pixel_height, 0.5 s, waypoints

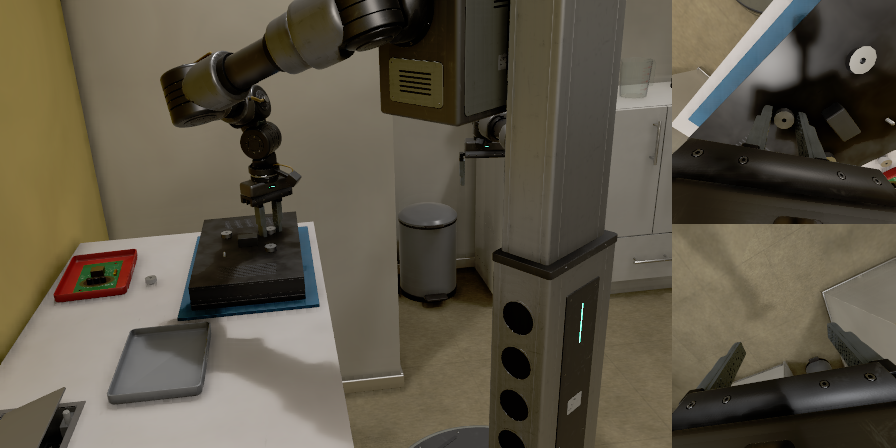R 385 620 1816, 0 100 0, -99 0 12, 110. L -186 571 1419, 0 100 0, -75 0 -66, 32. Base. Camera 645, -2 37 93, 100 6 0

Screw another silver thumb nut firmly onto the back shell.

R483179025 L269228074500578500482 B500500500
